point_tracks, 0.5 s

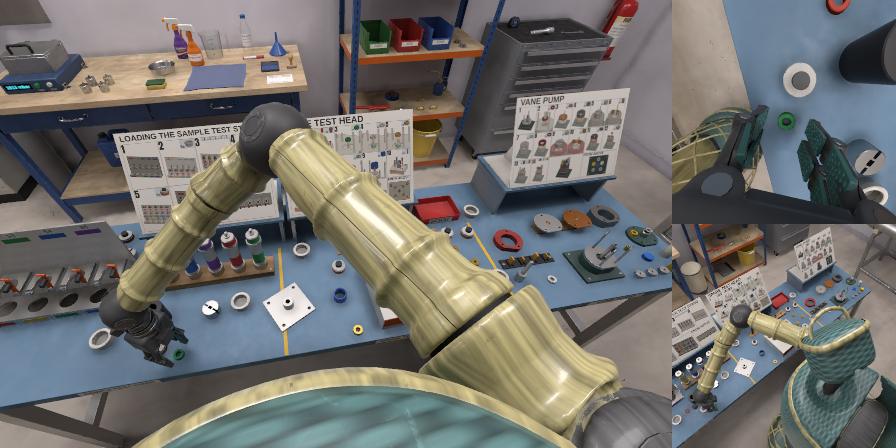R -434 326 816, 1 67 75, 29 -72 64, 50. Head -16 48. Camera 886, 0 -67 -74
0: (148.3, 328.9, 0.727)
1: (160.4, 361.3, 0.794)
2: (177.2, 335.2, 0.839)
head: (-0.284, 0.837)

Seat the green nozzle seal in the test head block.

0: (153.7, 331.8, 0.745)
1: (165.7, 362.1, 0.814)
2: (180.6, 338.5, 0.855)
